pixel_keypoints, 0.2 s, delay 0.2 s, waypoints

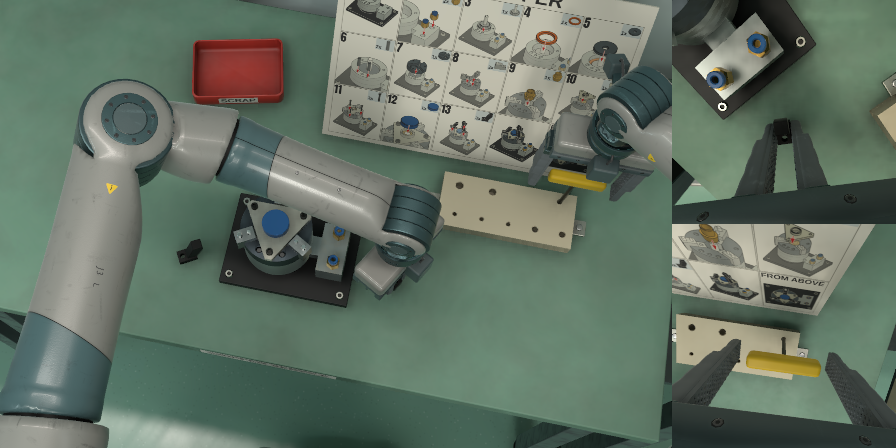R 336 -58 1316, -3 30 95, 98 20 -3, 105. L 80 78 1349, -1 32 95, 66 -71 25, 18. Base. Camera 1328, 1 -32 -95

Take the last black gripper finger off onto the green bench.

R762389500 L559548509557575507549590510 B500500500
